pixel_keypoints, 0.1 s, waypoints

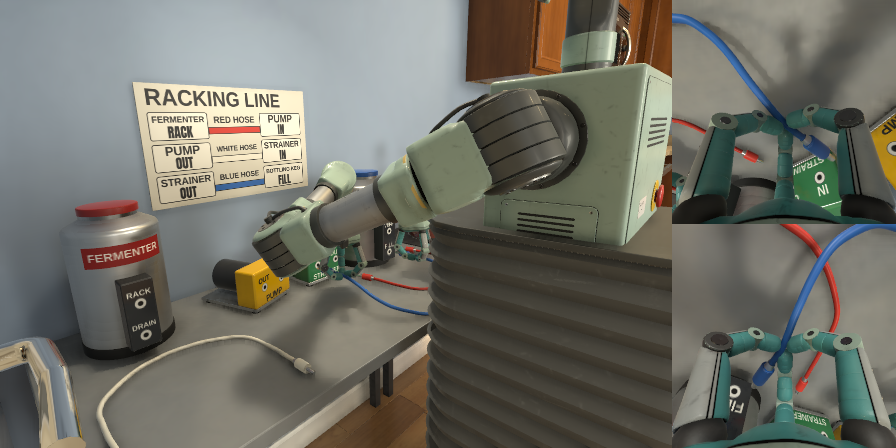R 227 101 1051, 8 98 18, -73 18 -66, 7, tips 0 -12 132, 9 6 131, -9 7 131. L 19 133 916, 7 98 20, -84 16 -52, 5, tips 0 12 132, 3 -8 129, -11 -4 131. Base. Camera 410, -4 -97 -24

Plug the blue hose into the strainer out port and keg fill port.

R579492518584552516579554521t500512491i485490487m515490486 L518505558517574559523571553t500488491i491511490m517508486 B499500500
